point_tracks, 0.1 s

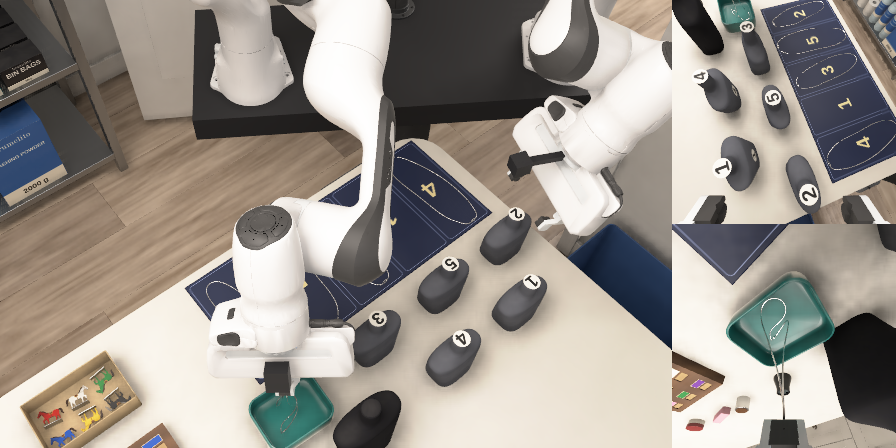R -73 232 1013, 5 82 57, 100 -2 -6, 0. L 296 -41 1083, -50 58 64, -32 -81 48, 80. Camera 1110, 1 -55 -84
0: (275.6, 323.1, 0.945)
1: (276.8, 385.7, 1.014)
2: (290.8, 385.6, 1.013)
10: (587.0, 144.9, 1.006)
11: (514.9, 170.6, 1.107)
12: (544.6, 222.9, 1.058)

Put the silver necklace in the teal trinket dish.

0: (277.5, 334.5, 0.974)
1: (278.8, 394.2, 1.043)
2: (292.3, 394.0, 1.042)
10: (587.0, 145.1, 1.006)
11: (514.9, 170.7, 1.107)
12: (544.6, 223.0, 1.058)
